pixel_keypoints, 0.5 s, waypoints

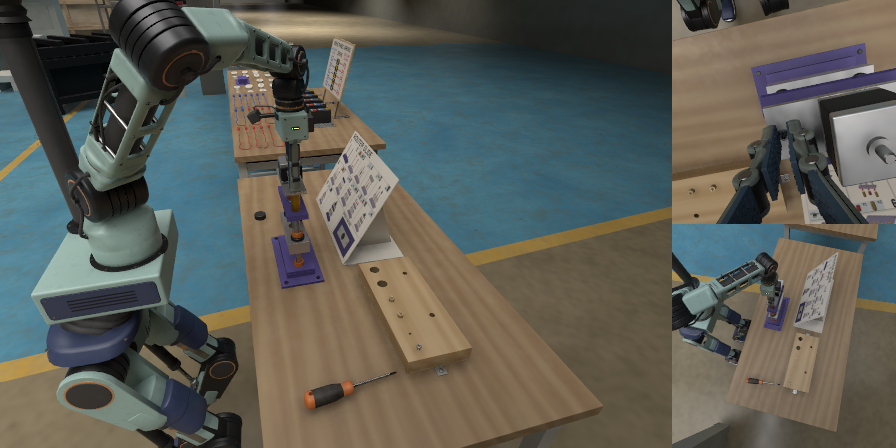R -104 -104 942, 0 85 53, -31 -51 80, 10. Base. Camera 699, 0 -85 -53

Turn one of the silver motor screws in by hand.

R455366500455438506461434493
